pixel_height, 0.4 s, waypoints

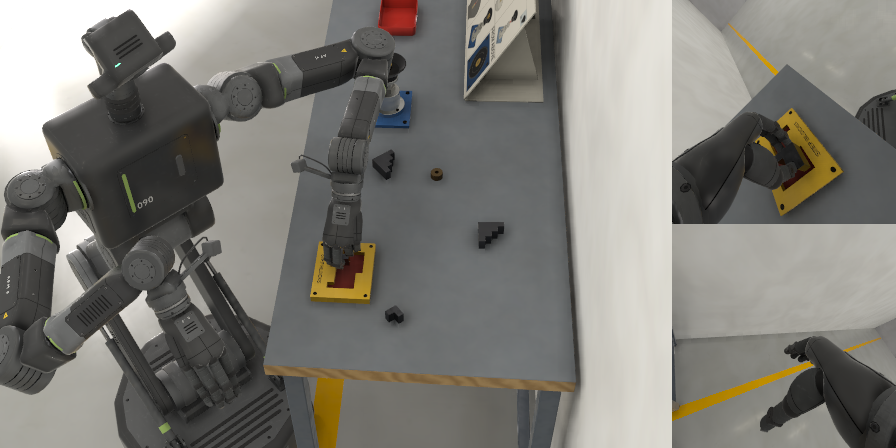R -293 1308 868, 0 100 0, 62 0 -79, 96, tips 15 -12 123, 21 106 124, 4 106 125, -13 107 122, -28 104 102. L -98 1504 1273, 3 99 10, 23 -10 97, 22, tips 16 -28 124, 24 -65 125, 6 -64 126, -10 -43 56, -22 -41 51. Base. Camera 1552, -5 74 67, 100 7 0

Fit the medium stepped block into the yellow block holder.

R213369244500500500500 L338252045498499505485t502478493i499511497m500512495r500500500l500500500 B500500500
